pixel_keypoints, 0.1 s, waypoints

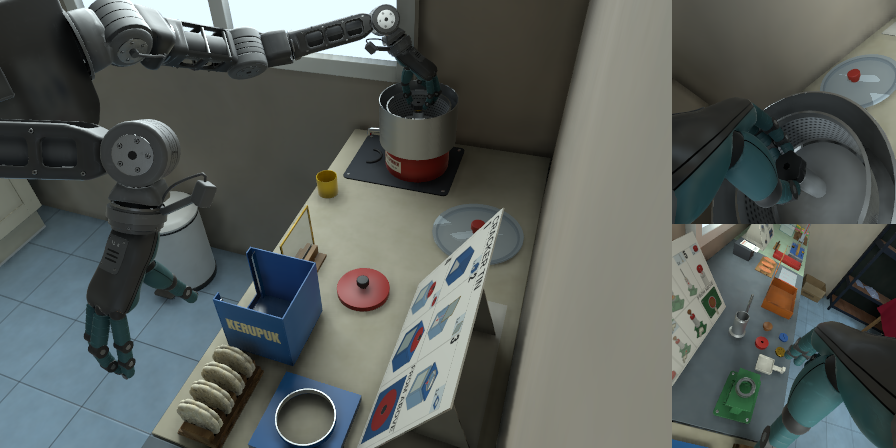R -220 131 667, 19 71 67, -52 66 -54, 96, tips 15 -12 123, 21 106 124, 4 106 125, -13 107 122. L 216 -319 1407, 7 75 66, -88 -27 40, 29, tips 14 -24 124, 24 -69 126, 6 -68 125, -10 -43 56. Camera 920, -7 -74 -67

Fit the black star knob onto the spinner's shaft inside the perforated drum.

R277561500354605500288712500 L581251501569317495592315508t500506500i500494500m500495500r500500500
